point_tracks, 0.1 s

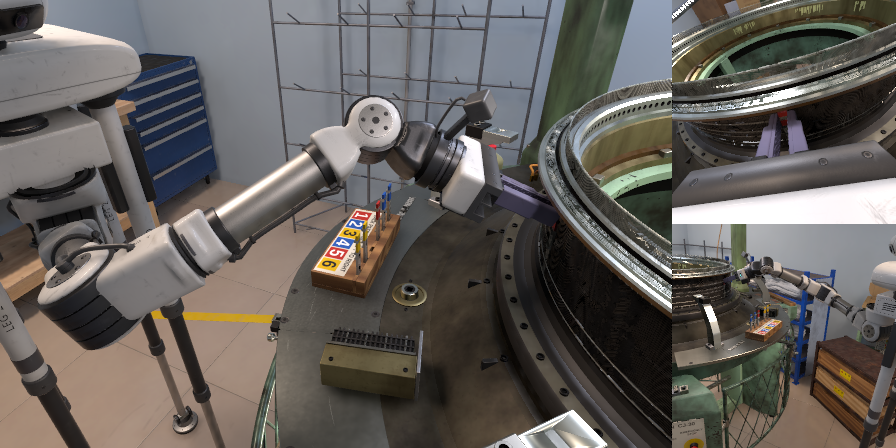R 244 -16 513, 91 41 1, -22 53 -82, 11. Base. Camera 1575, -4 -84 -53
0: (450.8, 166.7, 0.512)
1: (542.2, 202.5, 0.526)
2: (546.7, 216.0, 0.500)
base: (0.000, 0.000, 0.000)

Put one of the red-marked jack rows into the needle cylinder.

0: (450.8, 166.8, 0.512)
1: (541.4, 199.9, 0.532)
2: (547.7, 219.0, 0.495)
